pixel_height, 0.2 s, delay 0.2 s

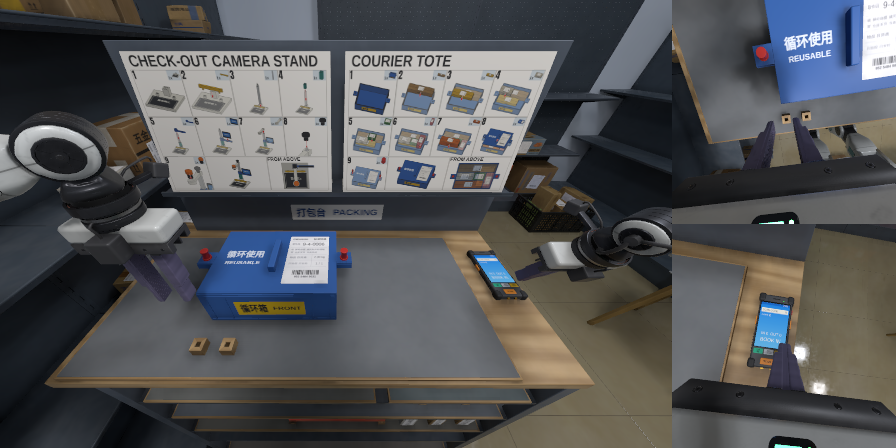R 472 450 366, 0 91 42, 100 0 0, 0. L -285 340 239, 1 100 0, 100 -1 0, 34. Base. Head 0 38. Camera 506, 0 62 79, 100 0 0

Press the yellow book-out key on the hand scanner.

R522274056500500500500 L142301165499500501500 B500500500
